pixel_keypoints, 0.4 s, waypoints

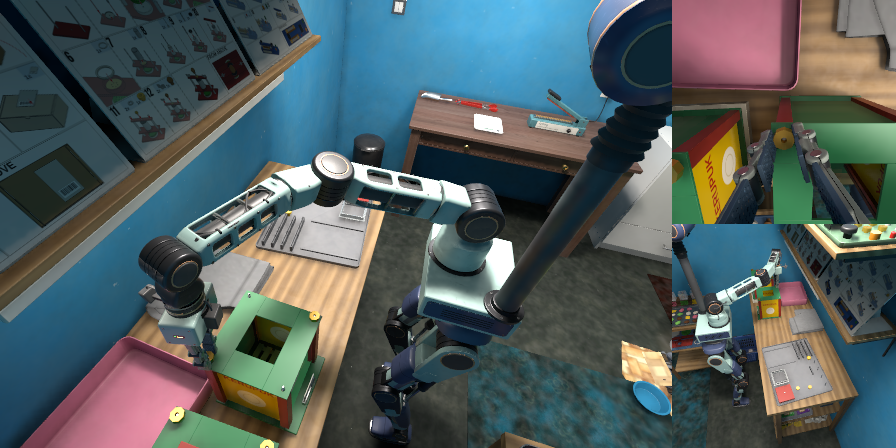R -264 267 700, -6 74 67, 7 -67 74, 23. Base. Camera 928, 7 -73 -68

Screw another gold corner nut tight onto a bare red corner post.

R358645499363698513377687486 B500500500
